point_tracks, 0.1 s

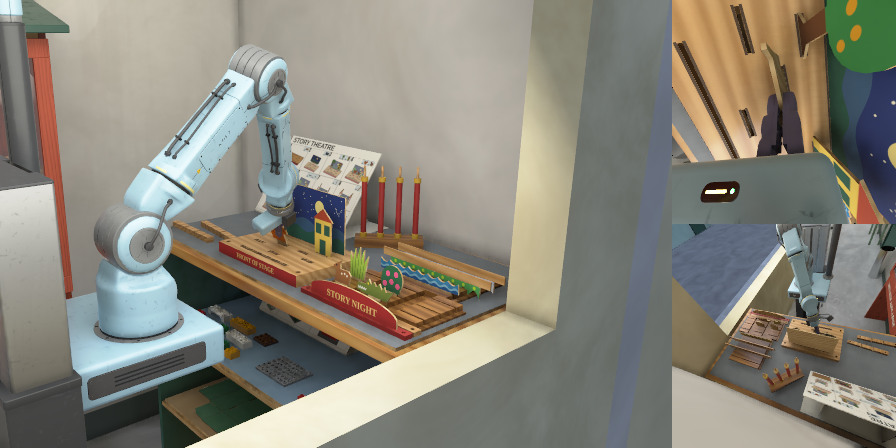R -143 17 1784, -3 66 75, 71 -51 48, 3. Camera 603, 1 -96 -28
0: (278.9, 198.1, 1.694)
1: (276.9, 231.9, 1.779)
2: (283.5, 227.4, 1.790)

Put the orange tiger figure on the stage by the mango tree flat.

0: (280.6, 196.3, 1.697)
1: (277.5, 230.6, 1.780)
2: (283.3, 226.9, 1.790)
